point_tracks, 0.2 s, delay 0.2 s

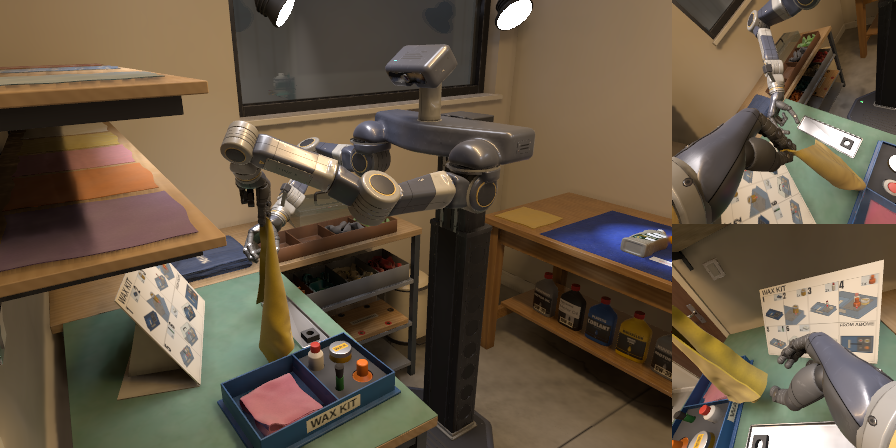R -201 90 1334, 23 81 -54, -96 12 -23, 36, tips 15 21 124, 23 72 125, 6 73 125, -10 40 66, -21 39 60. L -175 -12 1139, 3 94 35, 1 35 -94, 0, tips 13 -39 125, 25 -47 125, 7 -50 125, -10 -43 56, -22 -42 51. Base. Camera 1576, -3 -94 -35
0: (258.0, 220.5, 1.399)
1: (273.9, 253.5, 1.341)
2: (254.0, 256.1, 1.328)
3: (0.015, 0.021, 0.124)
4: (0.023, 0.072, 0.125)
5: (0.006, 0.073, 0.125)
6: (-0.010, 0.040, 0.066)
7: (-0.021, 0.039, 0.060)
10: (258.1, 169.6, 1.097)
11: (261.9, 219.5, 1.130)
12: (263.0, 216.7, 1.149)
13: (0.013, -0.039, 0.125)
14: (0.025, -0.047, 0.125)
15: (0.007, -0.050, 0.125)
16: (-0.010, -0.043, 0.056)
17: (-0.022, -0.042, 0.051)
base: (0.000, 0.000, 0.000)

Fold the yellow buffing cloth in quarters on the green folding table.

5: (0.006, 0.073, 0.126)
13: (0.017, -0.065, 0.115)
14: (0.020, -0.038, 0.121)
15: (0.005, -0.040, 0.120)
16: (-0.010, -0.043, 0.055)
17: (-0.021, -0.041, 0.051)
